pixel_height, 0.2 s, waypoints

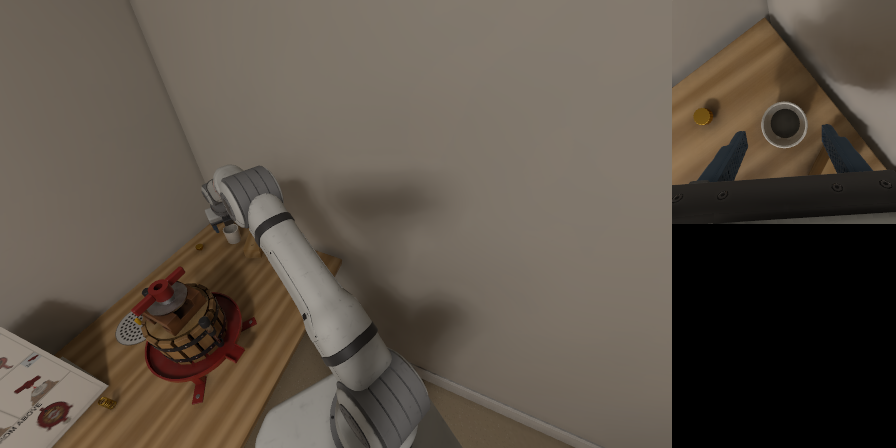R -411 670 712, -20 93 31, 84 -1 55, 80. Base. Camera 765, 0 68 73, 100 0 0

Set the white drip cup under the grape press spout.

R230229060500500500492 B501500500
